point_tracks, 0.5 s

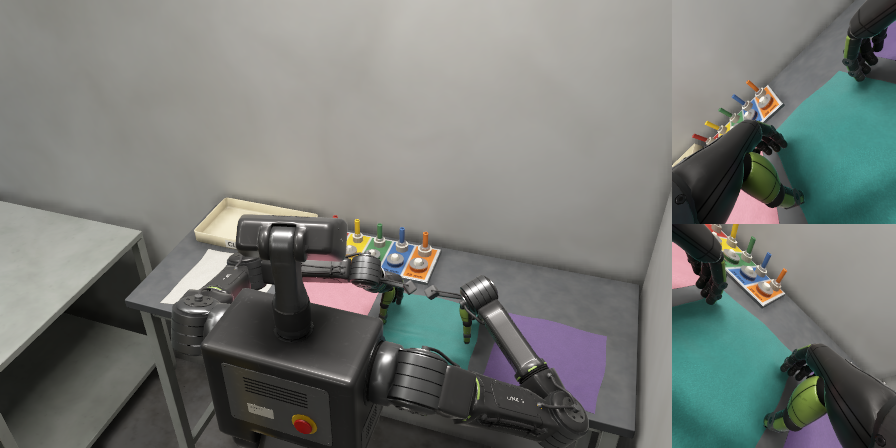R 320 246 1594, 5 81 58, 21 -57 79, 64, tips 15 4 125, 21 83 125, 4 84 125, -12 83 122, -28 84 110. L 138 213 1656, 5 81 58, -47 53 -70, 65, tips 15 -4 125, 21 -83 126, 4 -85 126, -12 -87 122, -28 -91 108. Base. Camera 1172, -5 -82 -57
0: (470.6, 287.0, 1.525)
1: (466.0, 336.8, 1.561)
2: (467.8, 312.6, 1.627)
3: (0.015, 0.004, 0.125)
4: (0.021, 0.083, 0.125)
5: (0.004, 0.084, 0.125)
6: (-0.012, 0.083, 0.122)
7: (-0.028, 0.084, 0.110)
10: (389.8, 270.8, 1.587)
11: (382.7, 318.2, 1.626)
12: (396.6, 297.2, 1.686)
13: (0.015, -0.004, 0.125)
14: (0.021, -0.083, 0.126)
15: (0.004, -0.085, 0.126)
16: (-0.012, -0.087, 0.122)
17: (-0.028, -0.091, 0.108)
base: (0.000, 0.000, 0.000)

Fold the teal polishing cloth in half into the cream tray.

0: (470.2, 290.5, 1.530)
1: (465.8, 337.7, 1.573)
2: (467.3, 318.1, 1.627)
3: (0.015, 0.015, 0.125)
4: (0.021, 0.074, 0.125)
5: (0.004, 0.076, 0.125)
6: (-0.012, 0.078, 0.122)
7: (-0.028, 0.080, 0.110)
10: (389.6, 274.4, 1.592)
11: (383.9, 319.2, 1.638)
12: (395.0, 302.7, 1.685)
13: (0.016, -0.016, 0.124)
14: (0.020, -0.073, 0.125)
15: (0.004, -0.075, 0.125)
16: (-0.012, -0.079, 0.122)
17: (-0.027, -0.081, 0.109)
